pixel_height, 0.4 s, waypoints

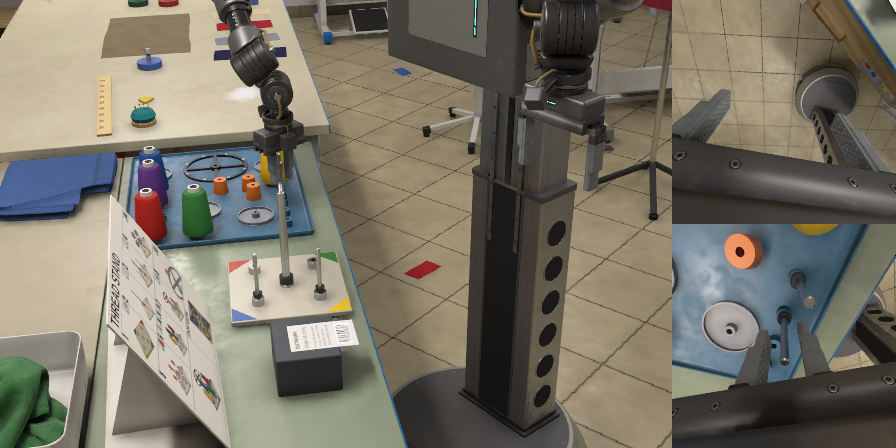R -155 901 1945, 0 100 0, 77 0 64, 30. L 302 572 1232, 0 100 0, -61 0 79, 110. Base. Camera 984, -2 47 88, 100 3 0

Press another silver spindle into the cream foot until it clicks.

R281175082500500500470 L556167412 B500500500
